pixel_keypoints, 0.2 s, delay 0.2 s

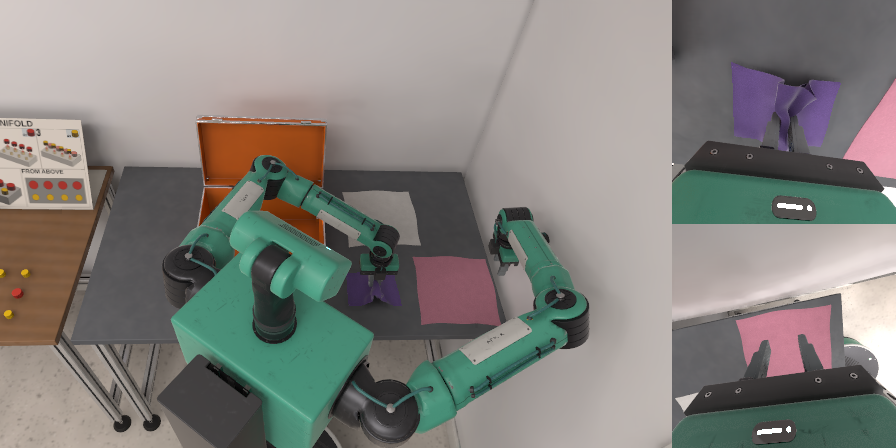R 487 122 1474, 6 63 78, 2 78 -63, 41. L 120 181 1543, -7 64 76, 100 1 8, 13. Base. Camera 1329, 8 -64 -77

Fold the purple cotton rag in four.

R670523500 L544548494542582494534582495 B500500500
